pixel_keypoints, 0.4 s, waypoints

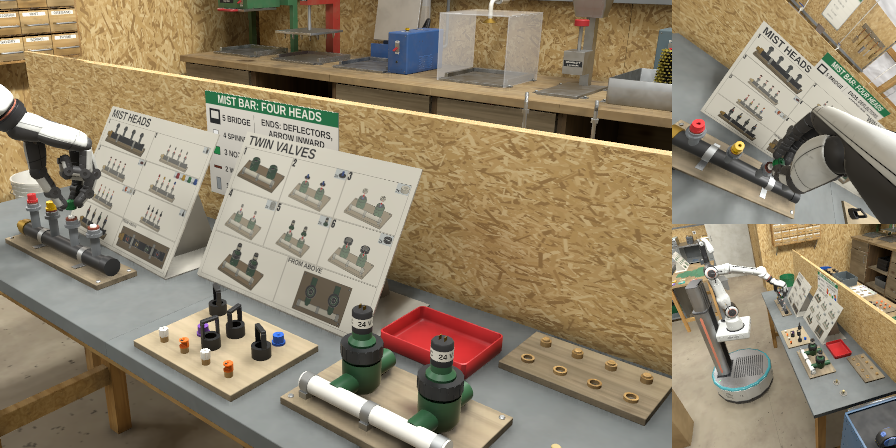R -531 -50 1399, 7 93 36, 72 -30 63, 8, tips 22 52 176, 33 81 178, 9 81 178, -14 59 84, -31 58 76. Base. Camera 581, 0 -94 -35

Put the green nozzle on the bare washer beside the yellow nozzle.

R220375503227465505236461501t499504499i499497499m500497499r500500500l500500500 B499500500
